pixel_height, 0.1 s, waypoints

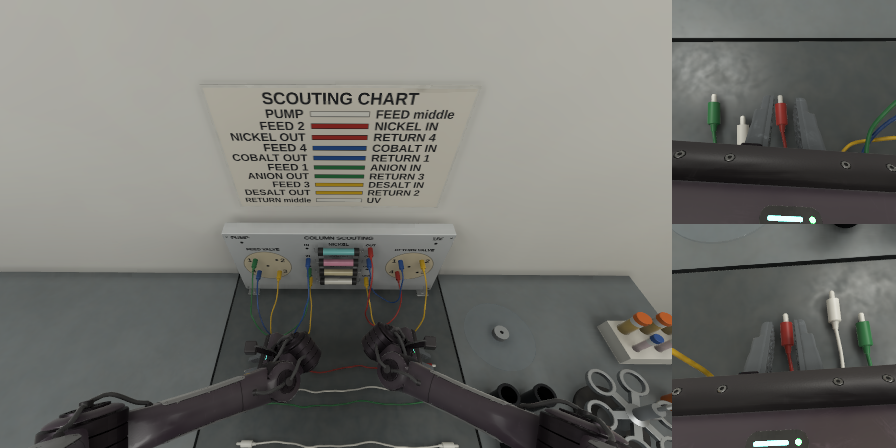R 238 816 244, 67 74 2, 3 1 -100, 19. L -213 800 230, -67 74 8, 12 0 99, 19. Base. Head 0 48. Camera 852, 0 74 67, 100 0 0

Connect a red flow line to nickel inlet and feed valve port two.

R425362032 L253367038500491499500 B500500500 E501500
